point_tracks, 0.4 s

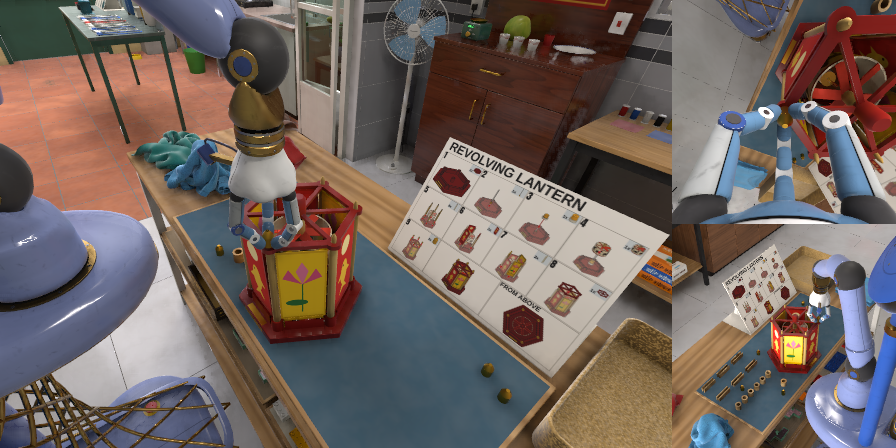R -102 20 531, -6 78 62, 80 -33 50, 11, tips 0 -12 146, 13 7 146, -12 7 145. Base. Camera 1396, 4 -79 -62
0: (261.5, 165.9, 0.457)
1: (257.4, 240.1, 0.523)
2: (276.1, 232.9, 0.539)
3: (0.000, -0.012, 0.146)
4: (0.013, 0.007, 0.146)
5: (-0.012, 0.007, 0.145)
base: (0.000, 0.000, 0.000)

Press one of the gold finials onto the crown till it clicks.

0: (262.3, 174.0, 0.464)
1: (261.5, 244.9, 0.533)
2: (273.3, 240.2, 0.543)
3: (0.000, 0.002, 0.138)
4: (-0.007, -0.004, 0.134)
5: (0.005, -0.003, 0.134)
